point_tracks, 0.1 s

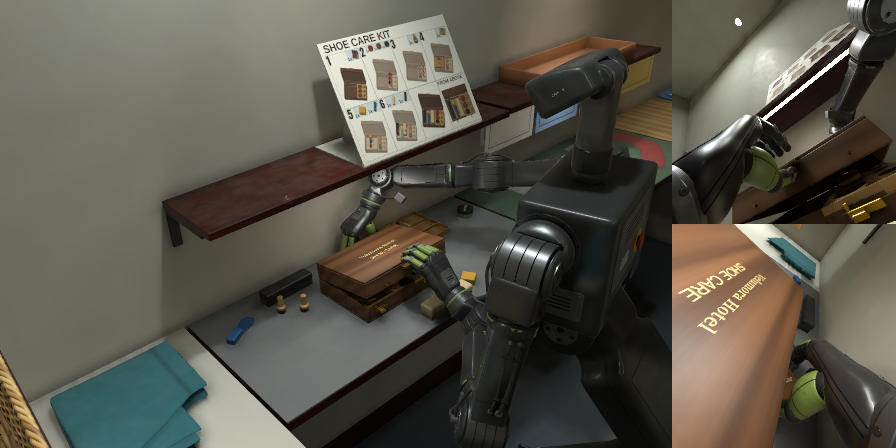R 71 88 1687, 11 91 41, -82 32 -48, 43, tips 15 17 124, 24 74 125, 6 74 125, -10 40 62, -21 39 55. L 189 86 1470, -63 -17 76, 18 92 36, 23, tips 15 -26 125, 21 -64 125, 4 -64 125, -13 -65 121, -28 -67 109. Base. Camera 913, -6 -87 -48
0: (356.3, 215.1, 1.638)
1: (369.6, 250.7, 1.702)
2: (351.6, 258.4, 1.672)
3: (0.015, 0.017, 0.124)
4: (0.024, 0.074, 0.125)
5: (0.006, 0.074, 0.125)
6: (-0.010, 0.040, 0.062)
7: (-0.021, 0.039, 0.055)
10: (451.4, 269.6, 1.379)
11: (414.1, 266.3, 1.478)
12: (411.8, 250.3, 1.462)
13: (0.015, -0.026, 0.125)
14: (0.021, -0.064, 0.125)
15: (0.004, -0.064, 0.125)
16: (-0.013, -0.065, 0.121)
17: (-0.028, -0.067, 0.109)
base: (0.000, 0.000, 0.000)

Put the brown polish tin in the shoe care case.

0: (356.3, 215.0, 1.638)
1: (367.4, 251.5, 1.698)
2: (353.7, 257.4, 1.675)
3: (0.016, 0.036, 0.121)
4: (0.023, 0.064, 0.123)
5: (0.006, 0.062, 0.121)
6: (-0.010, 0.040, 0.059)
7: (-0.021, 0.039, 0.054)
10: (451.4, 269.5, 1.379)
11: (414.0, 265.6, 1.477)
12: (411.8, 250.7, 1.463)
13: (0.015, -0.029, 0.124)
15: (0.003, -0.065, 0.125)
